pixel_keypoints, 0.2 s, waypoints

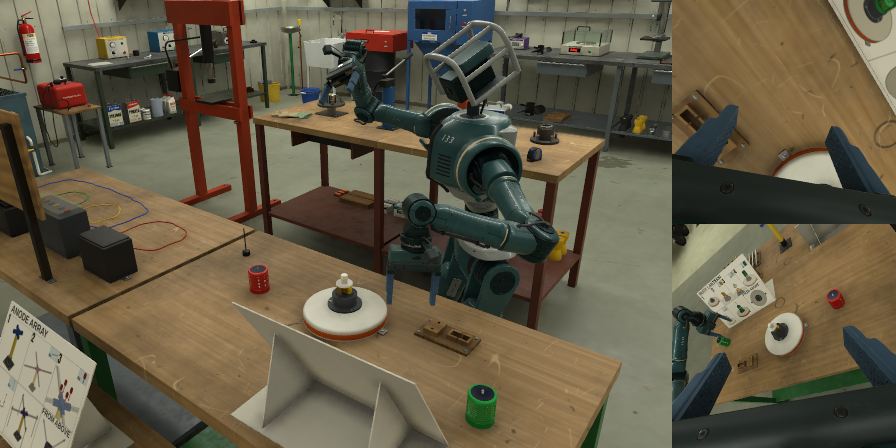R 1 -404 1739, -28 83 -49, -71 16 68, 110. L 169 168 1257, -4 96 29, -100 -3 -3, 86. Base. Camera 1765, -3 -91 -41

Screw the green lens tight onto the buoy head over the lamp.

R510266500 L594555467567634464614629476 B500500500
